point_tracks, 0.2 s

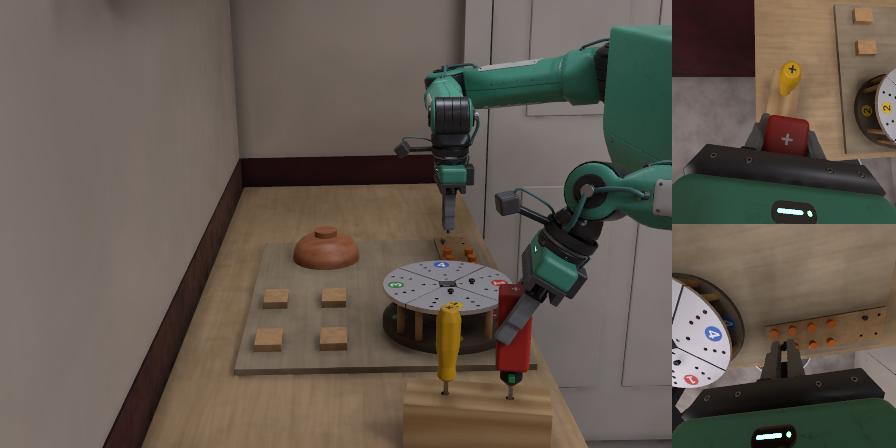R 218 -4 1560, 2 95 32, 0 -32 95, 10. L 218 129 1031, -47 80 37, 19 -31 93, 42. Base. Camera 635, -2 -95 -32
0: (448.9, 161.1, 1.521)
1: (448.3, 223.6, 1.546)
2: (446.3, 218.7, 1.574)
10: (558.2, 249.4, 0.987)
11: (504.9, 313.3, 1.060)
12: (505.1, 334.1, 1.002)
base: (0.000, 0.000, 0.000)

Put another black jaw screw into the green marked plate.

0: (442.7, 166.2, 1.463)
1: (441.5, 230.3, 1.491)
2: (440.1, 226.8, 1.510)
10: (558.5, 249.6, 0.986)
11: (505.0, 314.9, 1.055)
12: (505.2, 332.4, 1.007)
